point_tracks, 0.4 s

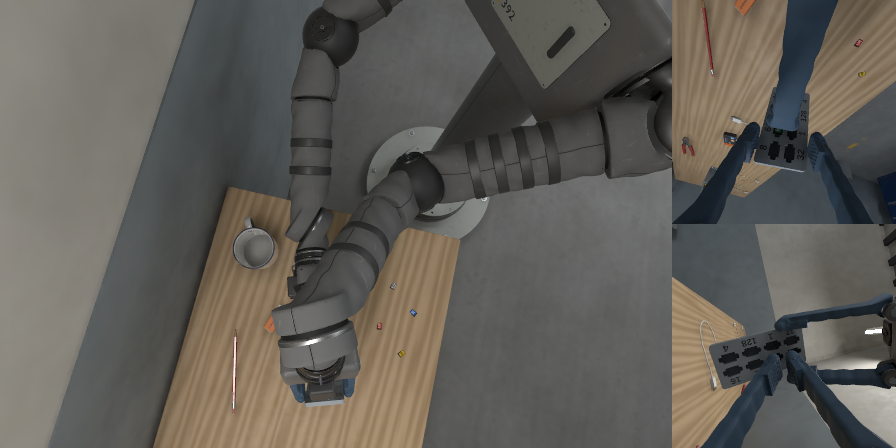R -29 235 646, 9 94 -33, -3 -33 -94, 6. L -19 261 620, 2 60 80, 99 -9 5, 60. Camera 889, -1 -16 -99
0: (313.1, 292.1, 0.685)
1: (318.4, 363.8, 0.658)
2: (317.4, 364.0, 0.633)
10: (319.4, 362.9, 0.523)
11: (347.8, 383.0, 0.622)
12: (297.9, 388.6, 0.618)

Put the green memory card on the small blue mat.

0: (313.6, 304.0, 0.682)
1: (319.0, 376.5, 0.656)
2: (317.9, 377.2, 0.629)
10: (318.9, 355.0, 0.530)
11: (344.9, 382.2, 0.622)
12: (300.8, 387.0, 0.619)
